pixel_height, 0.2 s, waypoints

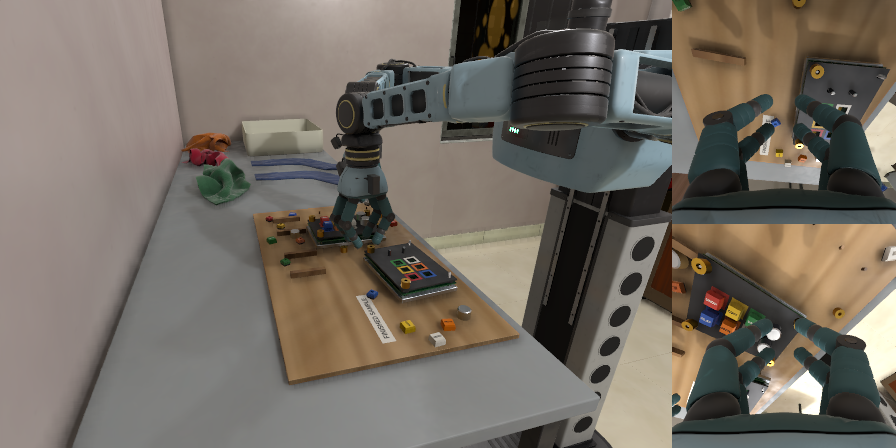R 60 304 897, 1 100 -2, 67 1 74, 22, tips 18 -19 131, 19 19 131, -19 19 131, -19 -19 131. L 49 306 660, 2 100 -5, 91 0 42, 22, tips 19 19 131, 19 -19 131, -19 -19 131, -19 19 131. Base. Camera 403, 0 39 92, 100 0 0

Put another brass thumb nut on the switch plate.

R354184098502474501499t500500499i500500500m500500500r500500500 L350230075506500503499t500501500i500500500m500500500r500500500 B500500500
